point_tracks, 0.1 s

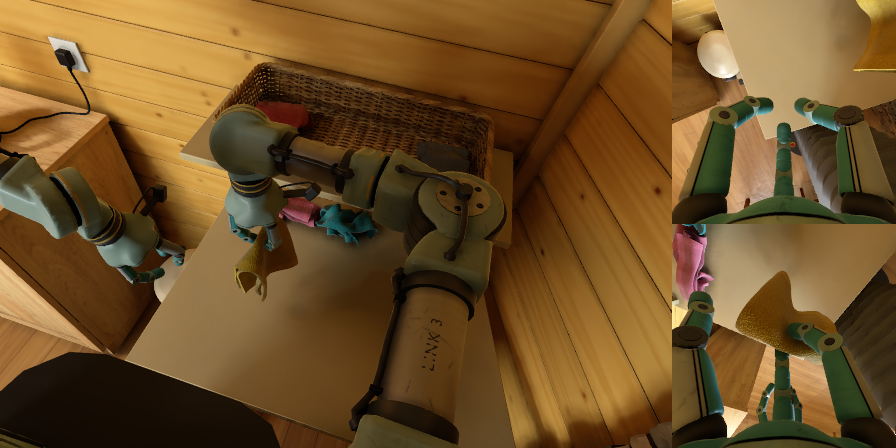R -130 23 704, -5 56 83, -35 77 -54, 61, tips 0 -88 145, 13 5 149, -13 4 149. L -315 68 731, 18 41 90, 98 -5 -18, 29, tips 0 22 146, 19 -11 147, -19 -11 147. Base. Camera 874, 7 -61 -79
0: (253.8, 194.3, 0.605)
1: (271.9, 218.9, 0.726)
2: (251.5, 254.4, 0.682)
3: (0.000, -0.088, 0.145)
4: (0.013, 0.005, 0.149)
5: (-0.013, 0.004, 0.149)
10: (121.5, 235.1, 0.623)
11: (176.8, 259.2, 0.727)
12: (153.0, 260.1, 0.735)
13: (0.000, 0.022, 0.146)
14: (0.019, -0.011, 0.147)
15: (-0.019, -0.011, 0.147)
base: (0.000, 0.000, 0.000)

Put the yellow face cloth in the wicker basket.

0: (252.7, 185.6, 0.589)
1: (269.6, 215.4, 0.706)
2: (252.5, 244.8, 0.670)
3: (0.000, -0.087, 0.145)
4: (0.007, 0.004, 0.147)
5: (-0.008, 0.004, 0.147)
10: (116.8, 227.8, 0.608)
11: (174.0, 253.5, 0.711)
12: (149.6, 254.6, 0.719)
